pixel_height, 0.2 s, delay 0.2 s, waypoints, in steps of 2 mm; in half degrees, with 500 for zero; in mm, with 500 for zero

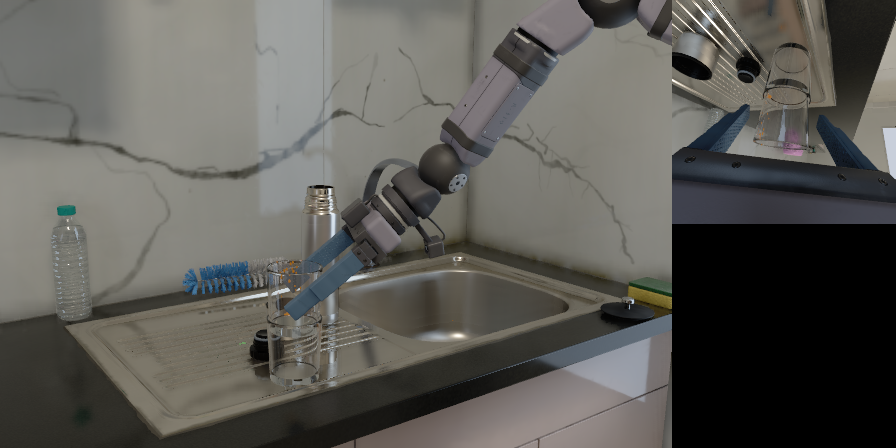R -58 304 964, -76 64 -7, 9 0 -100, 112. Camera 1286, 0 21 98, 100 0 0

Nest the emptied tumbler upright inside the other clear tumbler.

R324262513498501500500
